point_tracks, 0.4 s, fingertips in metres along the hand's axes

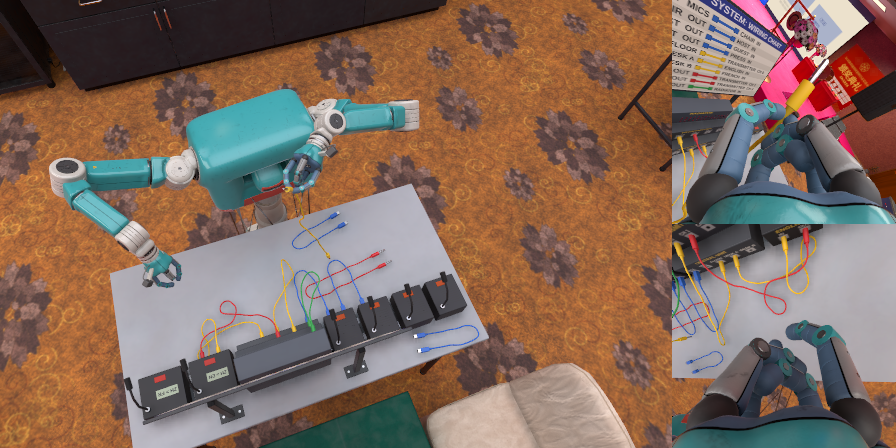R -506 177 1445, 31 66 68, -71 -32 63, 0, tips 0 18 96, 12 0 123, 0 -16 67, -12 0 123. L -110 -90 1175, -44 83 -34, -3 -39 -92, 0, tips 0 -18 95, 7 0 121, 0 16 67, -7 0 121. Base. Camera 1659, 1 -47 -88
0: (150.9, 256.2, 1.363)
1: (174.8, 281.0, 1.439)
2: (171.7, 278.4, 1.451)
3 thumb: (0.000, 0.018, 0.096)
4 index: (0.012, 0.000, 0.123)
5 middle: (0.000, -0.016, 0.067)
6 ring: (-0.012, 0.000, 0.123)
10: (313.2, 150.7, 1.216)
11: (291.4, 185.7, 1.166)
12: (292.3, 189.3, 1.185)
13 thumb: (0.000, -0.018, 0.095)
14 index: (0.007, 0.000, 0.121)
15 middle: (0.000, 0.016, 0.067)
16 ring: (-0.007, 0.000, 0.121)
base: (0.000, 0.000, 0.000)

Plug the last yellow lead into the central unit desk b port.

0: (150.8, 256.1, 1.363)
1: (174.7, 280.9, 1.439)
2: (171.6, 278.3, 1.451)
3 thumb: (0.000, 0.023, 0.085)
5 middle: (0.000, -0.016, 0.075)
6 ring: (-0.011, 0.000, 0.123)
10: (313.1, 150.6, 1.216)
11: (291.3, 185.6, 1.166)
12: (292.1, 189.2, 1.184)
13 thumb: (0.000, -0.024, 0.084)
14 index: (-0.003, 0.000, 0.115)
15 middle: (0.000, 0.016, 0.075)
16 ring: (0.003, 0.000, 0.115)
base: (0.000, 0.002, -0.038)
